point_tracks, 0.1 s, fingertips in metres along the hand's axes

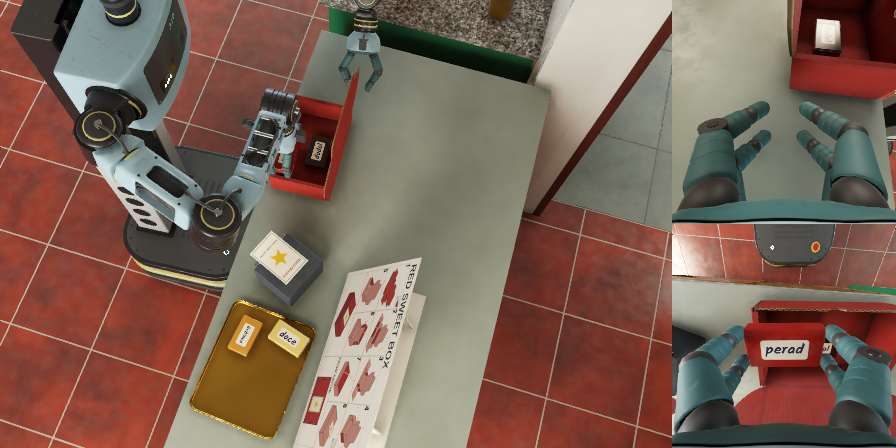R -121 -166 1732, 0 36 93, 22 -91 35, 81, tips 19 -48 131, 19 49 131, -19 49 131, -19 -48 131. L 60 -359 1873, -9 92 39, -99 -12 4, 30, tips 18 23 131, 19 -23 131, -19 -23 131, -19 23 131. Base. Camera 1685, 0 -35 -94
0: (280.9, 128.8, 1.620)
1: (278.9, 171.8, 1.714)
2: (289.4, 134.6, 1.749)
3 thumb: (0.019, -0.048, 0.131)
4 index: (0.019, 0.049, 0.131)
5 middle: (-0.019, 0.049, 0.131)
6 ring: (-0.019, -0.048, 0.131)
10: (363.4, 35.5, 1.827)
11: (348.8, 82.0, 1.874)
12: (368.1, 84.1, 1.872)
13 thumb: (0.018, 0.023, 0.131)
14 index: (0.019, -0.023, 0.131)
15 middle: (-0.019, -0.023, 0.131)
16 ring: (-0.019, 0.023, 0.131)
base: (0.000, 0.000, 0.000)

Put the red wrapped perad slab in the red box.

0: (290.2, 108.1, 1.647)
1: (288.2, 148.5, 1.745)
2: (297.6, 117.6, 1.774)
3 thumb: (0.019, -0.042, 0.131)
4 index: (0.019, 0.041, 0.132)
5 middle: (-0.019, 0.040, 0.132)
6 ring: (-0.019, -0.039, 0.132)
10: (363.4, 35.4, 1.827)
11: (348.7, 81.9, 1.874)
12: (368.2, 84.0, 1.872)
